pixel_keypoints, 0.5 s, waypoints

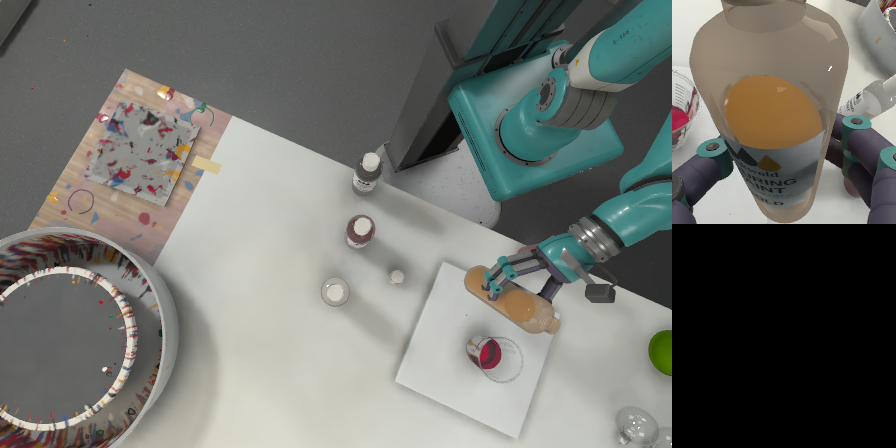R 246 108 536, -67 63 39, -74 -58 -35, 40, tips 0 -29 122, 10 23 123, -10 26 123. Camera 1611, 1 -16 -99

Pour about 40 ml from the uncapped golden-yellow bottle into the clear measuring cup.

R747538504680621500662599510t500512498i500491498m500488498
